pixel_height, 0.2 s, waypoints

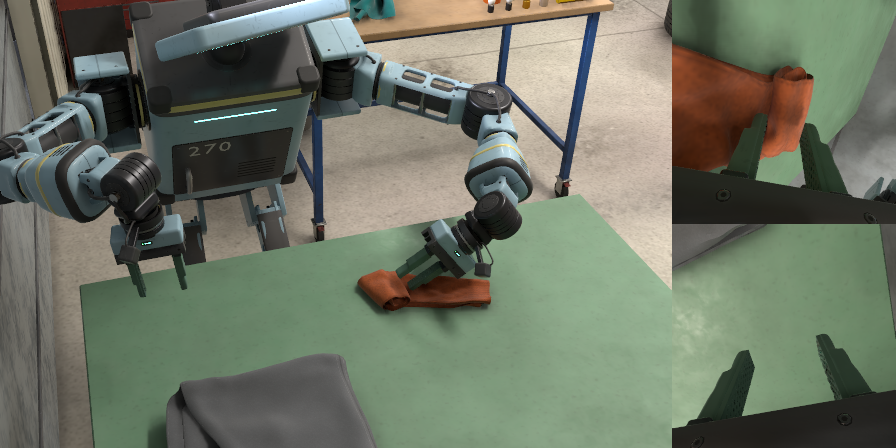R -292 917 1091, 11 99 1, -98 11 -15, 58. L 138 1050 1269, -79 60 -15, -59 -80 -10, 32. Base. Camera 1091, 0 59 81, 100 0 0

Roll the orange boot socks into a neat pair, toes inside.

R161284174 L411274046501500495503 B500500500
